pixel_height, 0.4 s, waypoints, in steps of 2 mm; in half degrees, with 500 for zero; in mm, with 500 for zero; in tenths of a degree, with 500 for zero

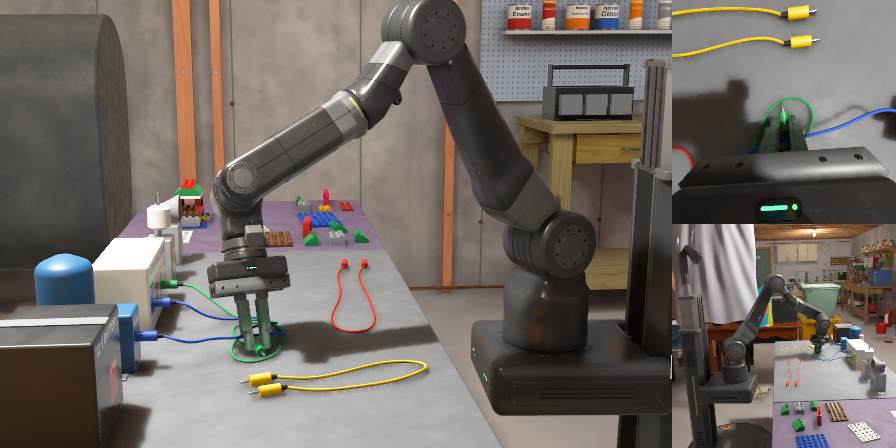R -117 413 1167, 15 93 -34, -92 0 -38, 13. Base. Camera 1189, 0 20 98, 100 1 0

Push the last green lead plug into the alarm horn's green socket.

R265322410500500500487 B500500500
